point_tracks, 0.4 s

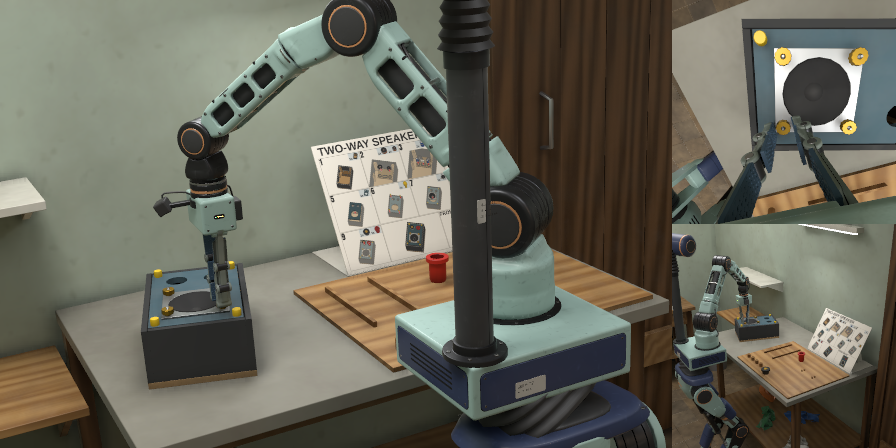R -204 119 1785, 6 95 31, -39 -27 88, 26. Base. Camera 796, -7 -95 -31
0: (212.0, 226.1, 1.748)
1: (222.9, 294.8, 1.765)
2: (215.3, 286.4, 1.805)
base: (0.000, 0.000, 0.000)

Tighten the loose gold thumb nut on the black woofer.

0: (212.3, 226.7, 1.747)
1: (231.9, 291.4, 1.780)
2: (207.2, 291.0, 1.789)
